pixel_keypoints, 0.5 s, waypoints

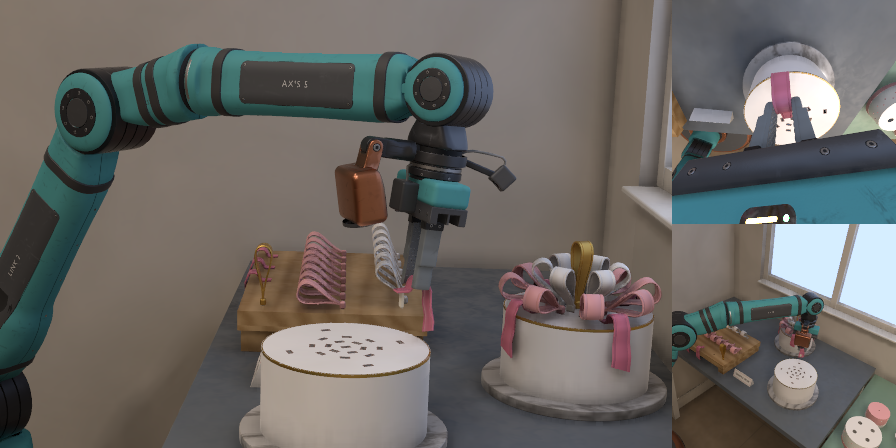R 96 63 1341, -16 98 15, 35 19 -92, 20. Base. Camera 521, 3 -98 -20

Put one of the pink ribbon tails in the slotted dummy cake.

R594492508571632506584644509 B499499500
